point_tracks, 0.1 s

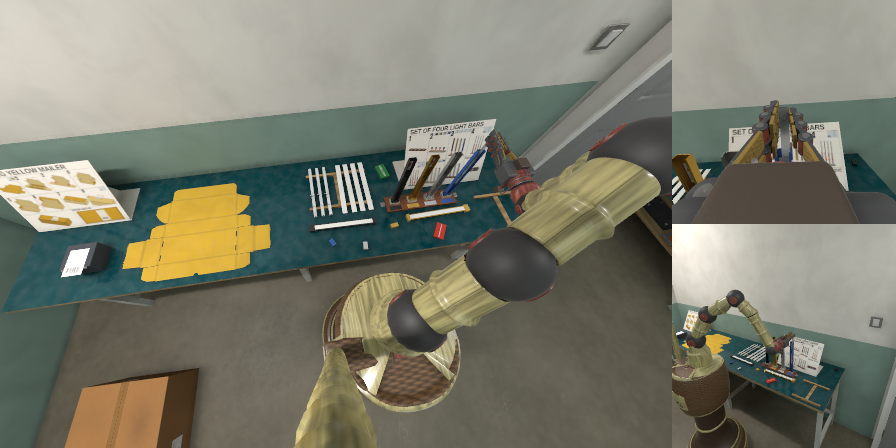R 570 -307 802, -14 -91 40, 99 -12 7, 14. Base. Head -9 64. Camera 1727, 0 -43 -90
0: (509.1, 164.2, 0.754)
1: (489.7, 137.7, 0.801)
2: (498.6, 136.9, 0.803)
base: (0.000, 0.000, 0.000)
head: (-0.151, 1.121)

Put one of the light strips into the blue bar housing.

0: (502.9, 170.2, 0.779)
1: (485.6, 144.0, 0.826)
2: (492.6, 143.3, 0.827)
